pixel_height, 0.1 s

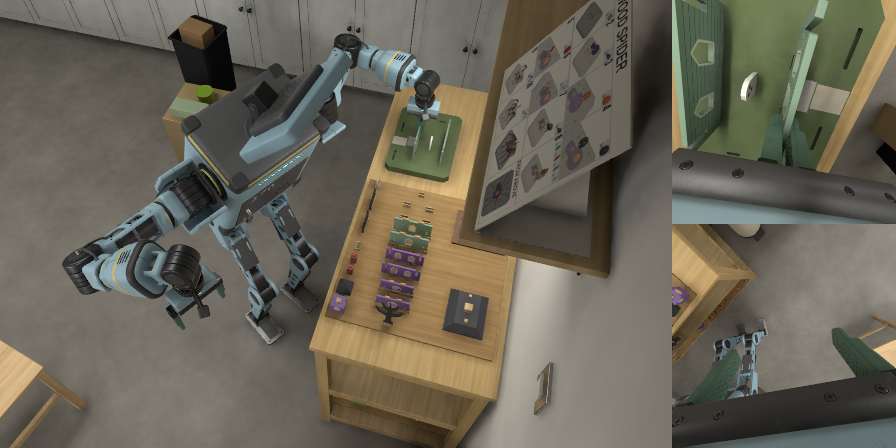R -339 1247 596, 0 100 0, -72 0 -69, 110. L 298 1533 1465, 0 100 -1, -96 0 28, 6. Base. Camera 1634, -1 83 56, 100 1 0

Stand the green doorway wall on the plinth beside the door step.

R200307387 L419127094500500500494 B500500500
